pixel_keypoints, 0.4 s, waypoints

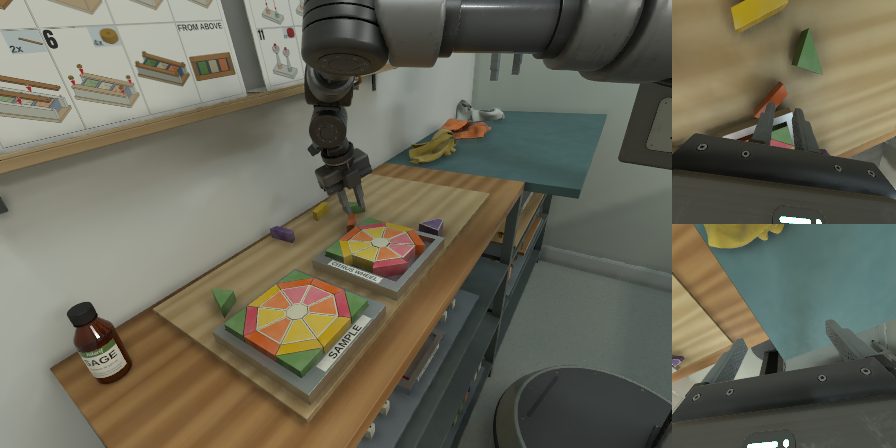R 496 -442 1026, 10 88 47, 77 -37 52, 110. L 42 -43 813, 27 72 63, 85 -49 20, 25. Base. Camera 420, -10 -88 -47

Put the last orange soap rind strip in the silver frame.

R673204500 L508404504523471493505475509 B500500500
